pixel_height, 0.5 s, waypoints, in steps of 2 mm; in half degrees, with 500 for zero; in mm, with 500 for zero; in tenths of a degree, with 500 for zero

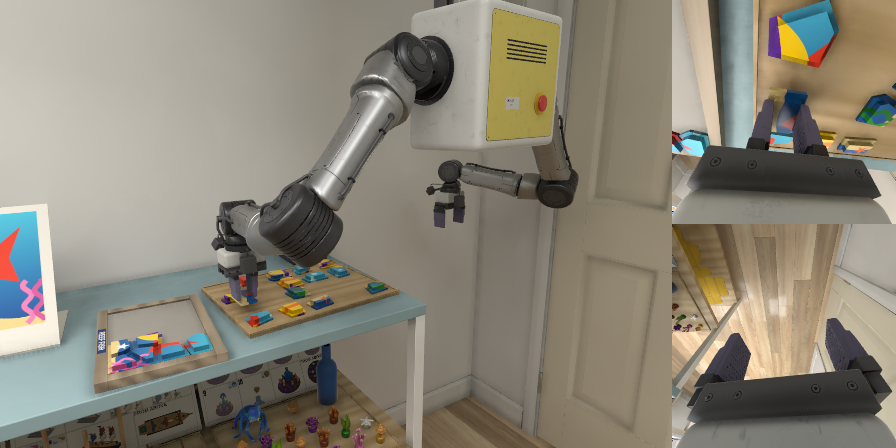R 382 347 1493, 0 100 0, 77 0 64, 94. L -216 374 948, 0 100 0, 84 0 55, 26. Base. Camera 1287, 0 23 97, 100 2 0

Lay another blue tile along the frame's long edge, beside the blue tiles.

R448220470 L152304464500510500496 B500500500
